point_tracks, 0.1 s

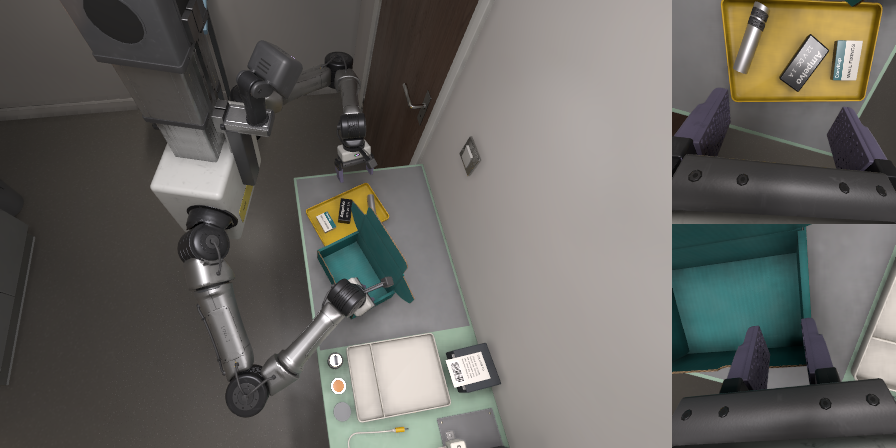R 83 214 1100, 33 16 93, 53 78 -32, 33. L 63 -171 1223, 7 71 70, -94 28 -19, 94. Base. Camera 1220, 6 -41 -91
0: (351.2, 296.0, 0.988)
1: (357.9, 287.3, 1.108)
2: (367.9, 302.5, 1.091)
10: (352.6, 140.3, 1.138)
11: (337.8, 176.0, 1.212)
12: (369.8, 167.3, 1.234)
base: (0.000, 0.000, 0.000)

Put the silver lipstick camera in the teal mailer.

0: (354.4, 303.3, 0.999)
1: (360.7, 295.1, 1.119)
2: (369.8, 310.7, 1.102)
10: (352.6, 140.3, 1.138)
11: (337.7, 176.0, 1.212)
12: (369.8, 167.3, 1.234)
